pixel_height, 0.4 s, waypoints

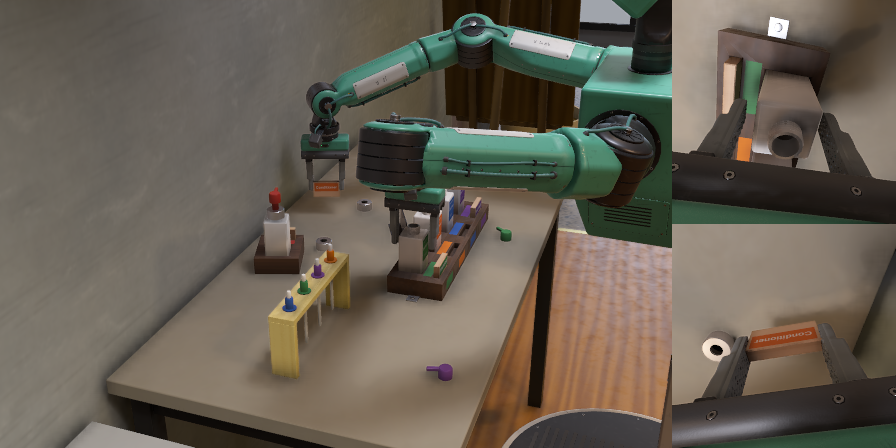R -45 790 1907, 0 100 1, -100 0 4, 61. L 134 768 1552, -1 100 1, -93 -1 36, 67. Base. Camera 867, -1 43 91, 100 3 0

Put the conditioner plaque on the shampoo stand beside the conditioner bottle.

R358154179500460500491 L412224134 B500500500
